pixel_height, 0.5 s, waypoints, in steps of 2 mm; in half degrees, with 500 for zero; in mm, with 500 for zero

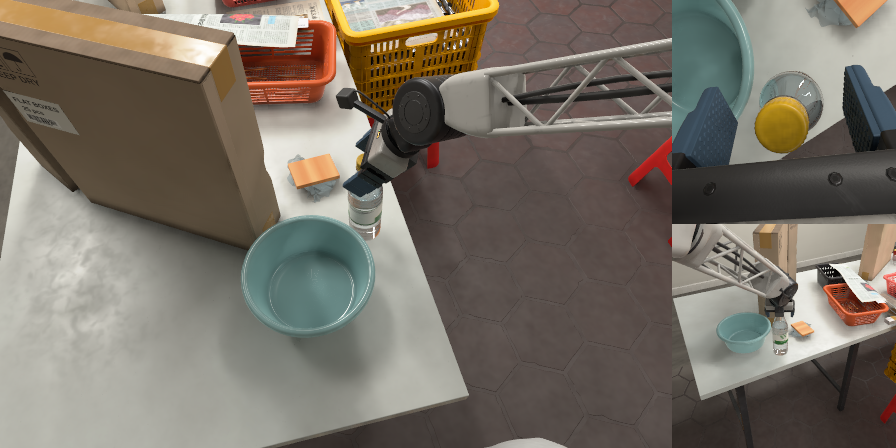R 16 651 530, -55 82 15, 26 0 97, 80. Camera 1597, -4 84 54, 100 4 0

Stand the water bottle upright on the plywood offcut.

R361166473500500500460
